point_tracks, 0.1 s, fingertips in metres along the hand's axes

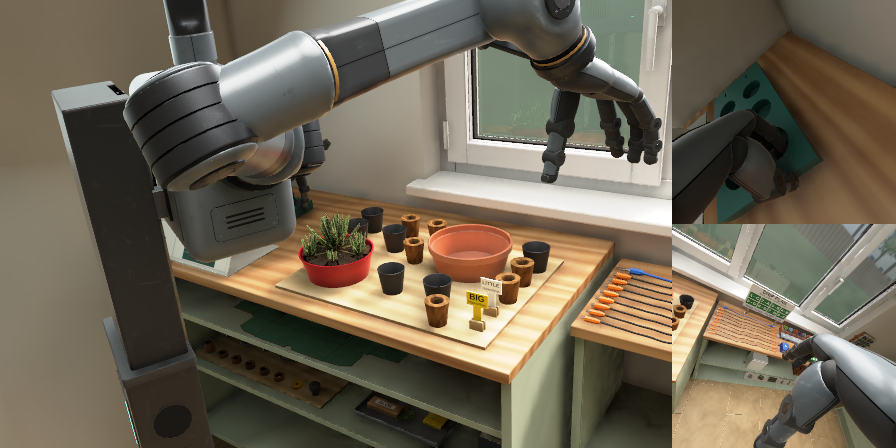R 297 -75 779, 11 92 39, 89 -26 37, 96, tips 17 -13 122, 29 106 123, 6 107 125, -18 107 121. L -109 -56 1941, 25 93 27, 76 -2 -65, 20, tips 17 -27 123, 25 -64 125, 6 -64 125, -13 -41 58. Base. Camera 1520, -10 -92 -39
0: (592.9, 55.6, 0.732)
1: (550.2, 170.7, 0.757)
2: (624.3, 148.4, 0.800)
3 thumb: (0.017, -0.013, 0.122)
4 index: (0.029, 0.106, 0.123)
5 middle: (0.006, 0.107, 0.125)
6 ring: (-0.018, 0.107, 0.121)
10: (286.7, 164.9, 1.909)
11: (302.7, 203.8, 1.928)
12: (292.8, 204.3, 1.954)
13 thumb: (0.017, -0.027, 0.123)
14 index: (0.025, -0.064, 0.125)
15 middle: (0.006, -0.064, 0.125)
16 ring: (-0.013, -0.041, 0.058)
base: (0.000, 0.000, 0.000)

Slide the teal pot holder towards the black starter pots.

0: (593.2, 55.9, 0.731)
1: (550.5, 171.0, 0.757)
2: (624.6, 148.7, 0.800)
4 index: (0.029, 0.106, 0.124)
10: (296.2, 164.9, 1.897)
11: (310.7, 204.1, 1.920)
12: (304.3, 204.5, 1.937)
13 thumb: (0.020, -0.056, 0.112)
14 index: (0.024, -0.047, 0.119)
15 middle: (0.006, -0.047, 0.117)
